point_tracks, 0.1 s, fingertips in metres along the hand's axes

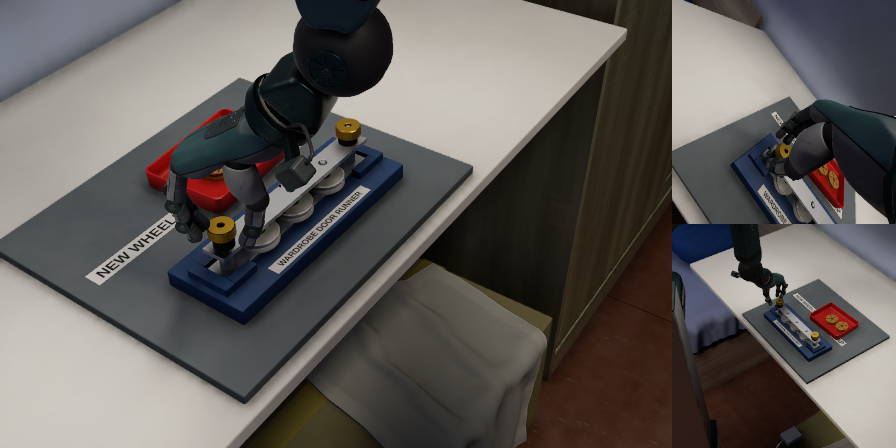R -106 6 829, 0 75 66, -94 -21 25, 34, tips 15 23 124, 24 71 125, 6 72 125. Base. Camera 639, -3 -76 -65
0: (208.5, 122.7, 0.750)
1: (247.6, 235.5, 0.823)
2: (194.8, 223.1, 0.836)
3 thumb: (0.015, 0.023, 0.124)
4 index: (0.024, 0.071, 0.125)
5 middle: (0.006, 0.072, 0.125)
base: (0.000, 0.000, 0.000)

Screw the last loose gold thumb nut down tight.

0: (220.1, 113.8, 0.764)
1: (257.1, 226.1, 0.835)
2: (206.2, 212.8, 0.850)
5 middle: (0.006, 0.071, 0.125)
